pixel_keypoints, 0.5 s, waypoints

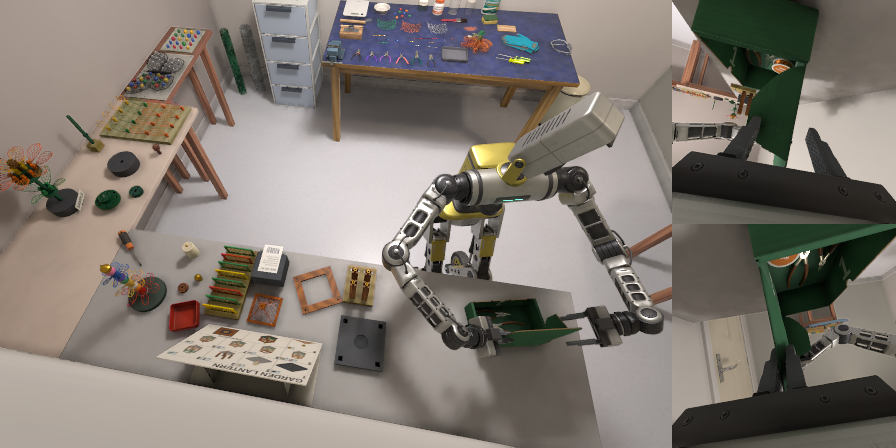R 532 352 1005, 91 15 38, -7 -86 50, 7. L 720 335 1012, -90 27 36, 6 86 -50, 63. Base. Camera 1232, -2 -50 -86

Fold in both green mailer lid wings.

R640666500671672502669663497 L762657492721683495711648490 B500500500
